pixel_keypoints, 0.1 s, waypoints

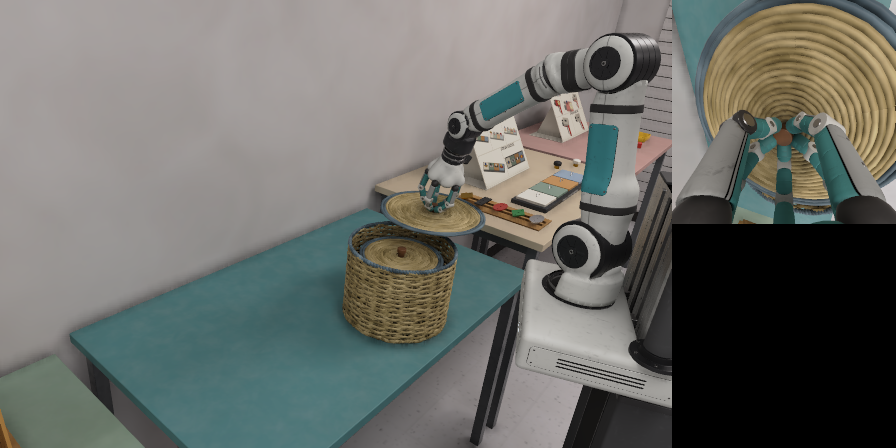R 269 -53 1480, -20 76 62, -11 61 -78, 16, tips 0 -18 146, 16 -5 146, 9 13 145, -8 12 146, -16 -5 146. Base. Camera 1621, 7 -90 -43

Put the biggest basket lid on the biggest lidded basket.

R606423489591474484592481492t500520488i470510478m485479482r518474477l529507480 B500500500
